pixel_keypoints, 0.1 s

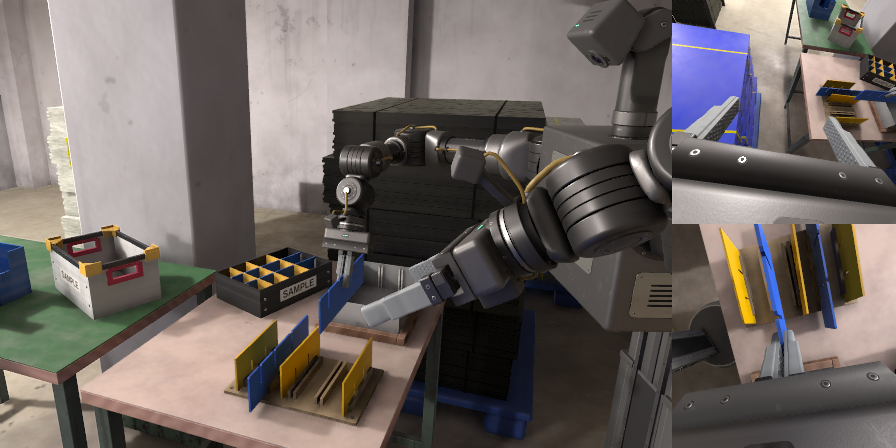R 16 135 1215, -15 99 -6, -93 -12 34, 3. L 68 69 541, -72 42 55, 50 -24 83, 110. Camera 681, 0 -96 -30

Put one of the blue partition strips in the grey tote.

R518498543514572544508571542 L668530500
